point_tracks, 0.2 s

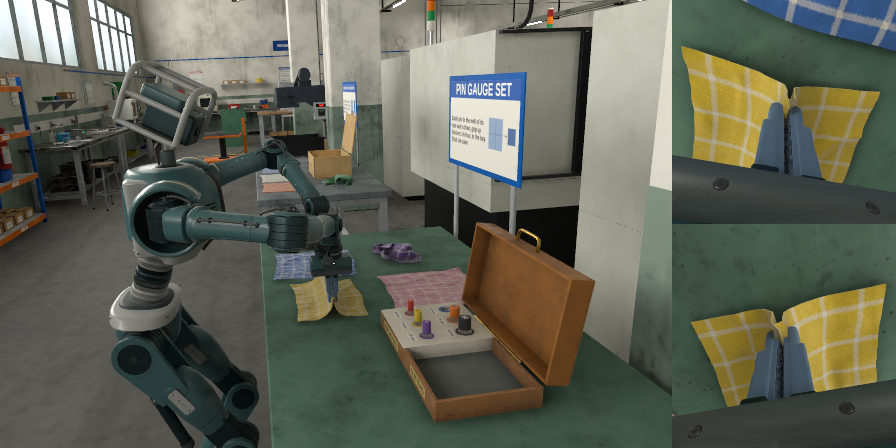R -10 203 1461, 5 96 26, -99 9 -15, 3. L -48 144 1691, 4 96 27, 99 -8 13, 3. Base. Camera 634, -5 -96 -26
0: (329.3, 255.3, 1.430)
1: (335.5, 295.8, 1.463)
2: (327.4, 296.7, 1.460)
10: (318.1, 232.1, 1.659)
11: (323.6, 267.5, 1.692)
12: (316.5, 268.2, 1.689)
base: (0.000, 0.000, 0.000)

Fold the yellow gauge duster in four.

0: (331.6, 247.8, 1.425)
1: (338.1, 288.6, 1.458)
2: (329.3, 289.6, 1.454)
10: (320.0, 225.2, 1.654)
11: (325.8, 260.8, 1.688)
12: (318.0, 261.5, 1.685)
